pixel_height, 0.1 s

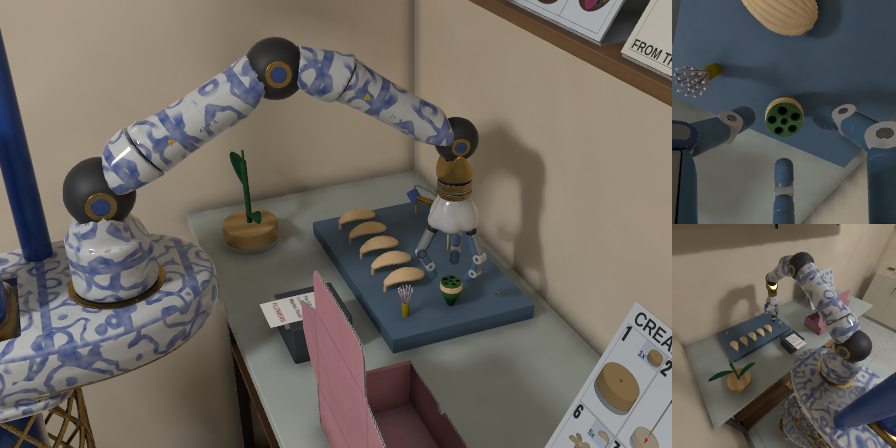R 172 847 1334, -1 100 0, 96 1 28, 55, tips 0 -36 146, 31 18 147, -31 18 147. Base. Camera 958, -2 49 87, 100 4 0

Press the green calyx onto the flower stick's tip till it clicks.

R450267110500500499499t500500500i500500500m500500500 B500500500
